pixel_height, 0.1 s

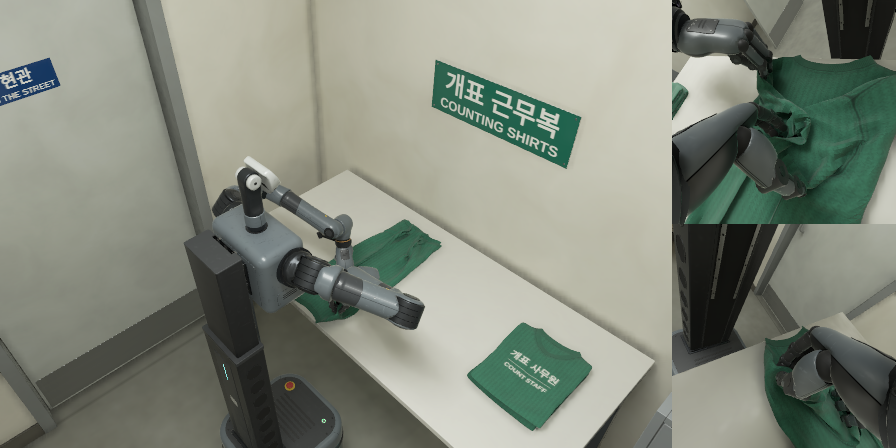R -44 1616 1367, 2 100 -2, -94 2 35, 0, tips 19 46 120, 25 60 125, 6 58 124, -13 53 121. L -38 1622 1565, -4 97 25, -17 -26 95, 80, tips 17 2 123, 28 -94 124, 6 -95 125, -17 -95 121. Base. Camera 1668, -2 65 76, 100 4 0

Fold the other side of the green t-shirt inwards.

Rt502517492i499482493m500492496r500501500 L340270045500500500501t500500500i500500500m500500500r500500500 B500500500
